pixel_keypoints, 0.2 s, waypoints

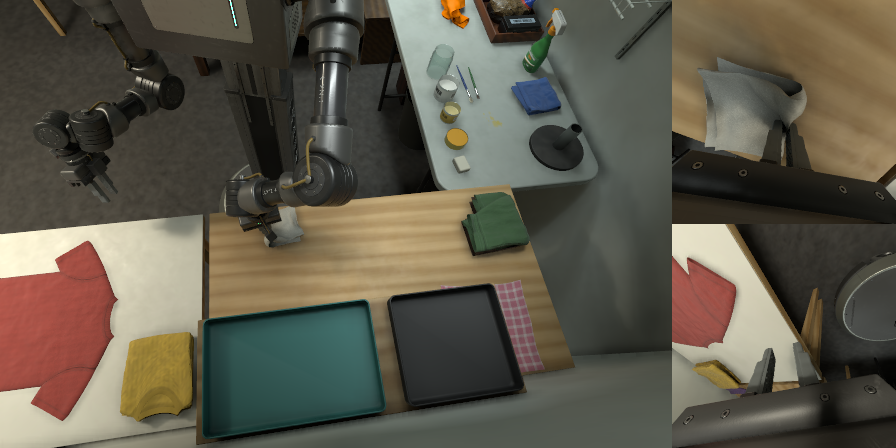R -643 -84 998, 15 70 70, 16 -72 68, 26. L -215 15 1085, 0 37 93, -95 29 -11, 8. Base. Camera 1831, 5 -38 -92

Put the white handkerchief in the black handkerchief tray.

R243402498266463499276446499 L421482497427506498433504497 B500500499
